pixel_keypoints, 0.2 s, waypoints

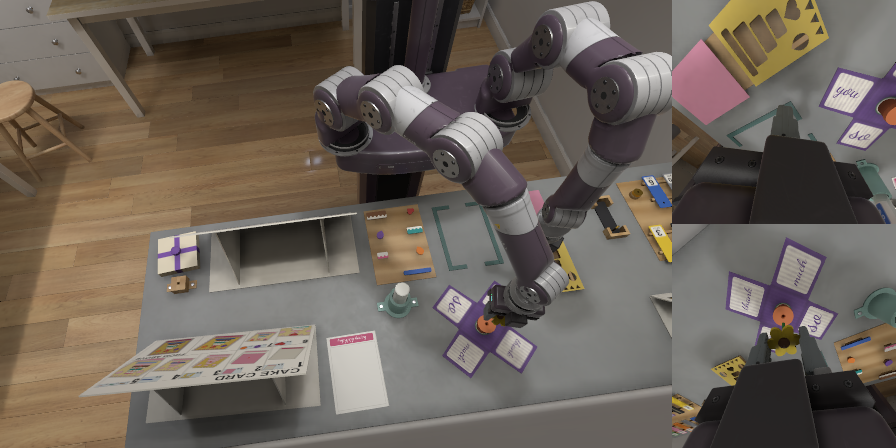R 366 204 856, 5 47 88, -99 -12 12, 42. L 478 67 971, 9 41 91, -59 76 -29, 0. Base. Camera 1005, -5 -47 -88

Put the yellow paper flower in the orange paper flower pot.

R679616536672641531648636531 L705510500 B500500500
